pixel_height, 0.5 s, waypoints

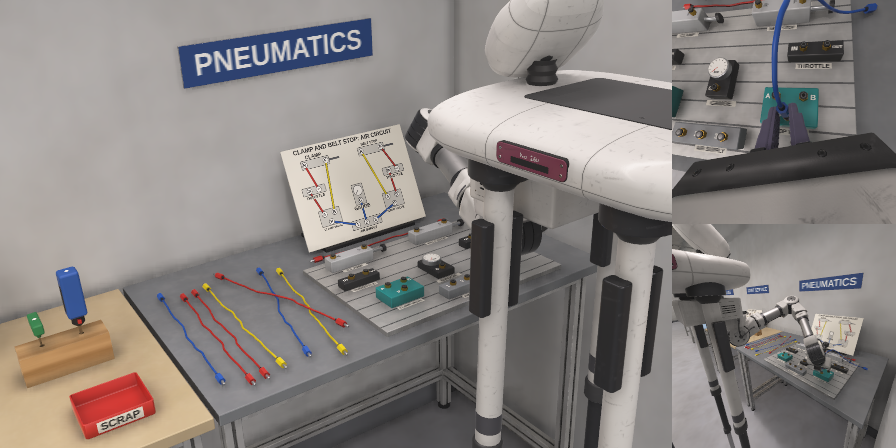R 393 798 1724, -50 72 48, 69 0 72, 14. Base. Camera 892, -2 39 92, 100 6 0

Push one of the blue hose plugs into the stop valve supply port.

R505242077500500500486 B500500500
